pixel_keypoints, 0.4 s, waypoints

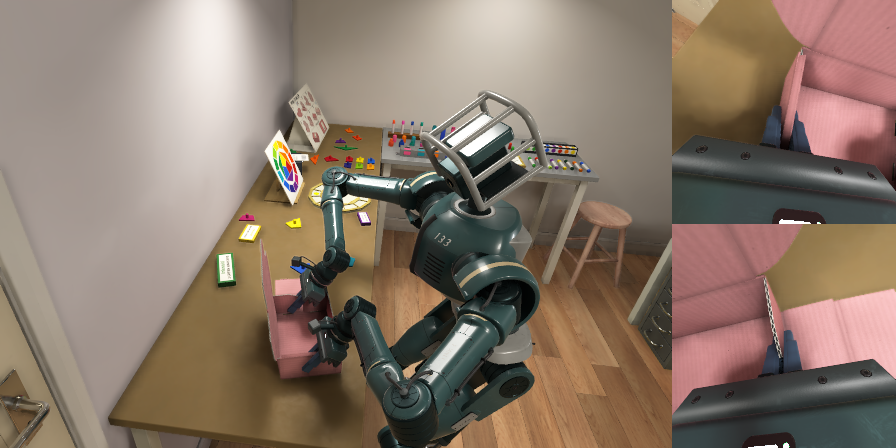R -130 248 1287, -63 71 32, -16 -52 84, 2. L -72 352 1090, -62 70 35, -18 -56 81, 10. Base. Camera 916, 5 -85 -52

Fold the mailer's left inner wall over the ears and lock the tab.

R480586506455627508455622502 L499668503470705500470717506 B500500500
